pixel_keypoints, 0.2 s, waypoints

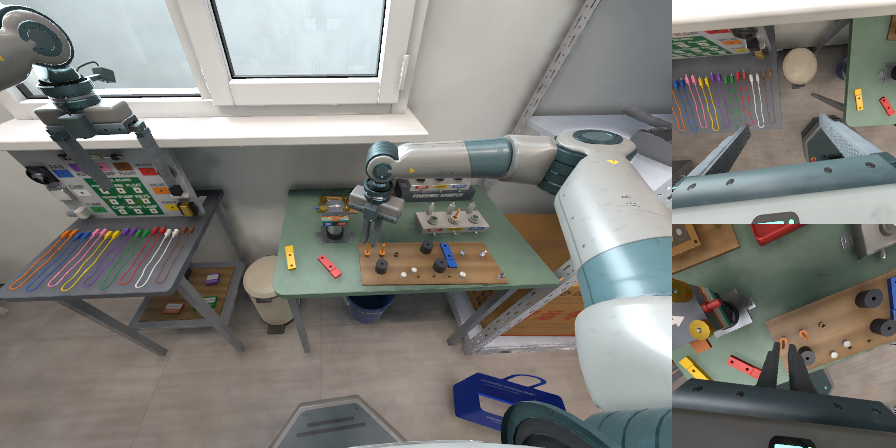R 101 49 668, 0 71 71, 87 35 -34, 16. L -460 -98 520, 0 71 71, 99 -8 9, 128. Base. Camera 591, 0 -71 -71

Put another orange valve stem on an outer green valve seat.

R536487528526527525537533525 L264358501336433501268439501 B500500500
